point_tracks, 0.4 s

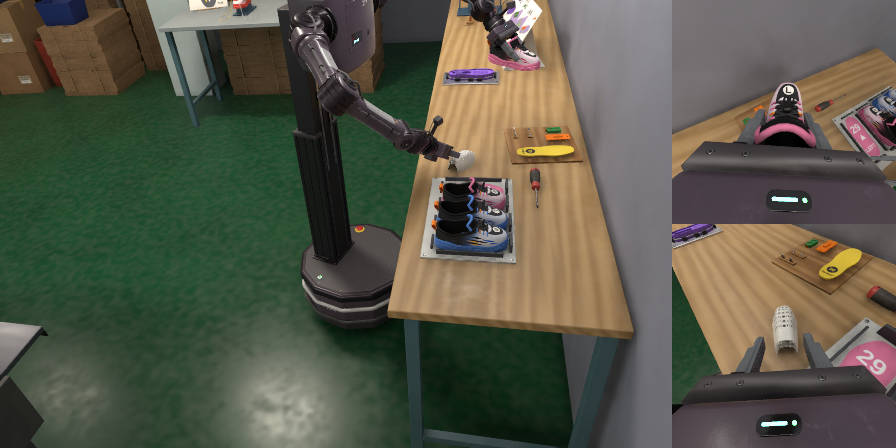R 394 -250 1862, 67 7 74, 67 39 -64, 55. L 636 -585 1847, 60 79 -9, -71 49 -51, 53. Base. Camera 1061, -12 -79 -60
0: (429.7, 145.2, 1.773)
1: (439.7, 148.0, 1.886)
2: (457.0, 154.5, 1.838)
10: (497.4, 27.1, 1.857)
11: (513.6, 57.0, 1.828)
12: (524.9, 50.2, 1.865)
base: (0.000, 0.000, 0.000)

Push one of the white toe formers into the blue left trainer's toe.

0: (429.5, 145.3, 1.773)
1: (439.7, 148.1, 1.886)
2: (456.9, 154.6, 1.838)
10: (497.6, 26.7, 1.856)
11: (514.8, 56.1, 1.830)
12: (524.3, 50.3, 1.861)
